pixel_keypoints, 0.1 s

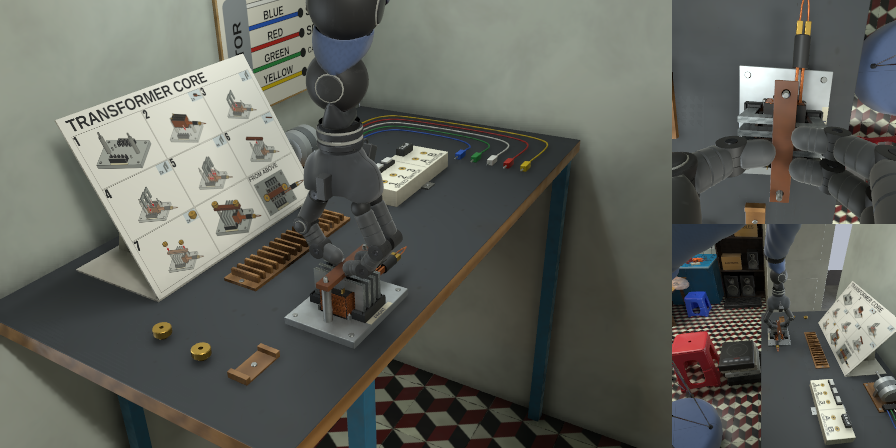R 15 57 967, 5 89 46, 83 22 -51, 12, tips 0 -19 159, 15 16 160, -15 16 160. Camera 1390, -5 -89 -46

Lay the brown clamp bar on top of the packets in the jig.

R506443500499554501520565499t500499500i500502500m500502500
